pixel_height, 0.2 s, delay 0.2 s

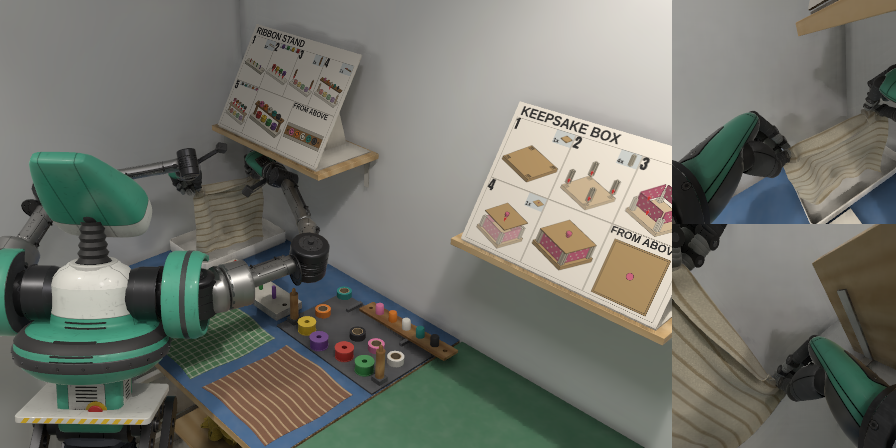R -246 913 2030, -23 69 69, -50 -69 52, 0, tips 14 42 124, 22 48 125, 4 51 125, -12 47 122, -27 49 109. L -384 902 1901, 16 91 38, 54 24 -80, 0, tips 16 -47 121, 18 -58 126, 4 -50 124, -12 -48 122, -27 -50 110. Base. Camera 1165, 0 47 88, 100 -1 0

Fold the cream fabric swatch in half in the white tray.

R260170251501501499500t505532483i497482491m501490495l500501500 L207185261500500500500t504478487i502521492m501506497r500500500l500500500 B500500500
